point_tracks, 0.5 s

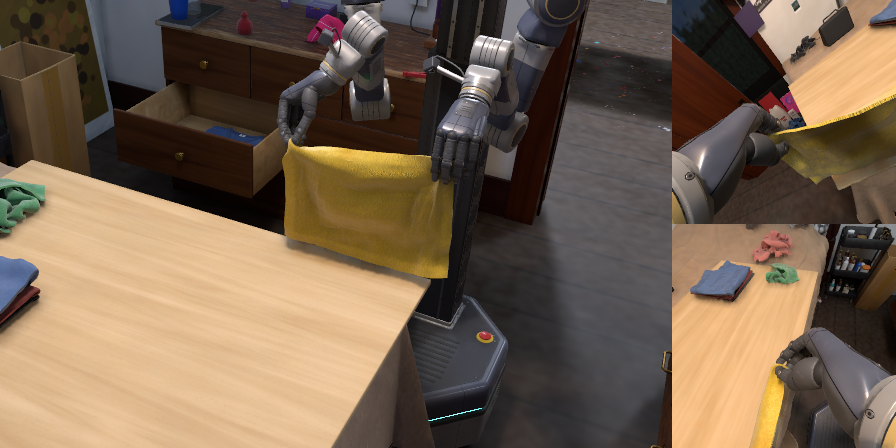R -78 -164 1522, -12 99 -6, -90 -8 44, 0, tips 17 45 123, 21 60 126, 3 54 125, -12 50 122, -28 53 109. L 190 -91 1421, -18 92 34, 39 -25 88, 0, tips 12 -49 121, 22 -57 127, 3 -57 127, -12 -48 122, -27 -50 109. Base. Camera 943, 5 -84 -54
0: (301.7, 76.2, 1.529)
1: (298.6, 137.7, 1.517)
2: (289.5, 137.4, 1.526)
3: (0.017, 0.045, 0.123)
4: (0.021, 0.060, 0.126)
5: (0.003, 0.054, 0.125)
6: (-0.012, 0.050, 0.122)
7: (-0.028, 0.053, 0.109)
10: (456.3, 107.2, 1.380)
11: (442.5, 171.3, 1.430)
12: (439.4, 173.5, 1.412)
13: (0.012, -0.049, 0.121)
14: (0.022, -0.057, 0.127)
15: (0.003, -0.057, 0.127)
16: (-0.012, -0.048, 0.122)
17: (-0.027, -0.050, 0.109)
base: (0.000, 0.000, 0.000)

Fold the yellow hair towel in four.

0: (291.7, 97.2, 1.519)
1: (291.2, 159.9, 1.514)
2: (282.2, 159.5, 1.523)
3: (0.017, 0.057, 0.118)
4: (0.020, 0.047, 0.121)
5: (0.004, 0.051, 0.123)
10: (447.2, 131.8, 1.369)
11: (438.5, 191.9, 1.435)
12: (435.2, 196.0, 1.418)
13: (0.017, -0.058, 0.117)
14: (0.020, -0.044, 0.122)
15: (0.004, -0.049, 0.123)
